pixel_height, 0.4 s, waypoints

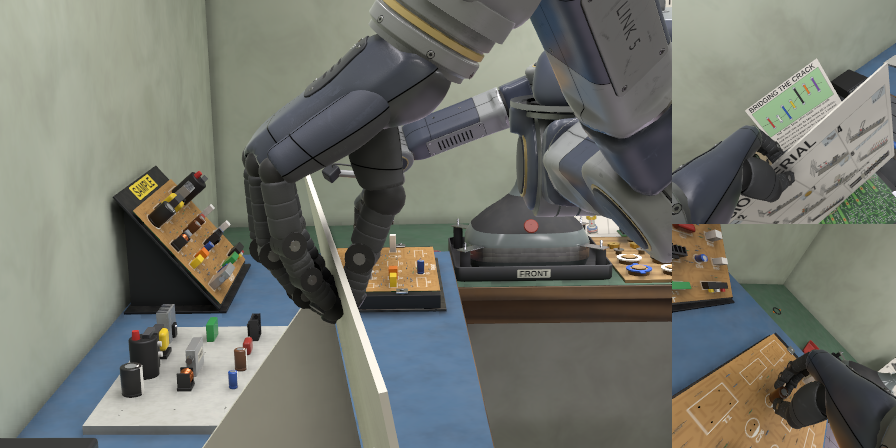R 47 460 1798, -1 100 6, -21 -6 98, 9, tips 15 35 124, 24 60 126, 6 59 125, -10 43 56, -22 42 51. L -5 154 520, 6 99 8, 100 -5 -7, 0, tips 16 -39 124, 21 -52 124, 7 -50 124, -12 -48 121, -28 -50 109. Base. Camera 531, -1 22 97, 100 3 0

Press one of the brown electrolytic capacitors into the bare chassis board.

R369248067502506504491t503515495i498490497m500493497r500500500l501499501 L334282378t502466482i499524486m498509495r501504498l500500500 B500500500
